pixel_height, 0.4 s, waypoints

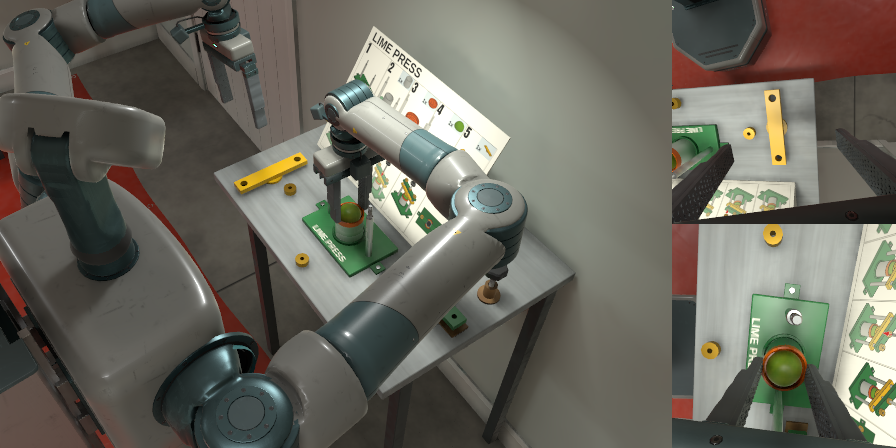R 19 993 899, 0 100 0, 85 0 53, 53. L -199 902 1097, 11 99 -12, -59 17 79, 128. Base. Camera 1078, -1 76 65, 100 1 0

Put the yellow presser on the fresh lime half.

R349208086 L256099198514507512500 B500500500
